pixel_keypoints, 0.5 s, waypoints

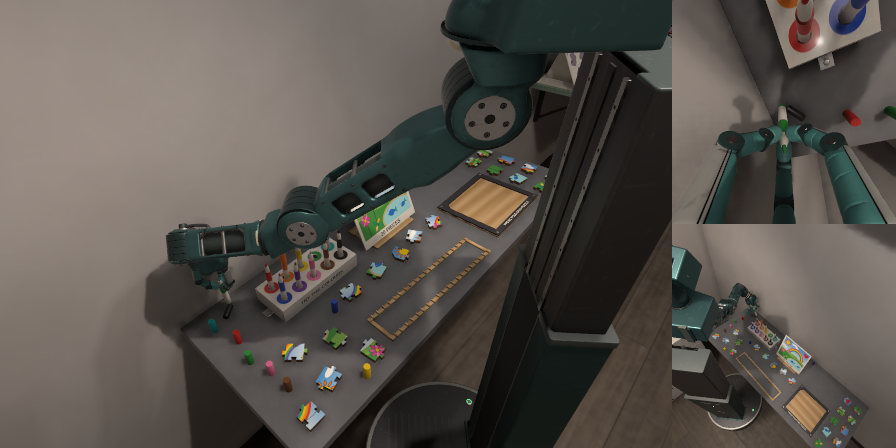R -287 146 1048, 1 67 75, -9 74 -66, 6, tips 0 -12 151, 9 5 152, -10 6 152. Base. Camera 873, -7 -77 -64

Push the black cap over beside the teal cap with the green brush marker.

R370552482383591481381601486t500511494i488489491m512488491 B500500500
